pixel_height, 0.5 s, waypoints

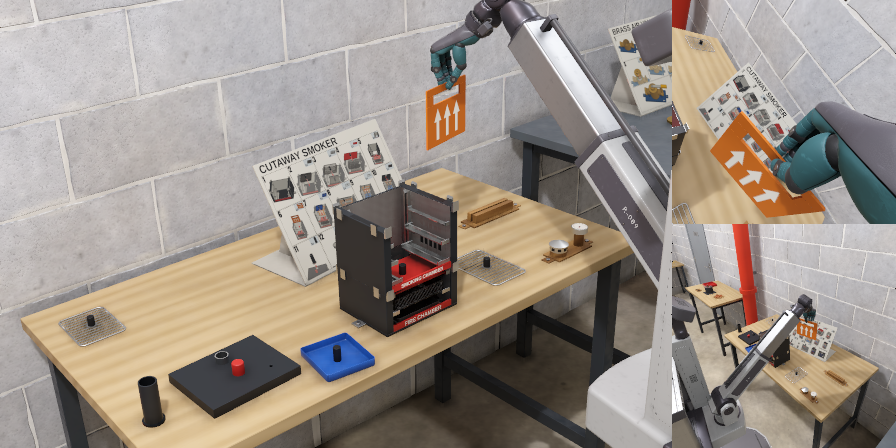R 214 532 1889, -6 100 3, -91 -7 40, 0, tips 16 40 121, 20 56 121, 4 52 123, -13 49 120, -28 50 106. Base. Camera 959, -2 41 91, 100 6 0

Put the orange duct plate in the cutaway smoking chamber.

R444082428t503522488i500487495m501492496r500500500 B450629458
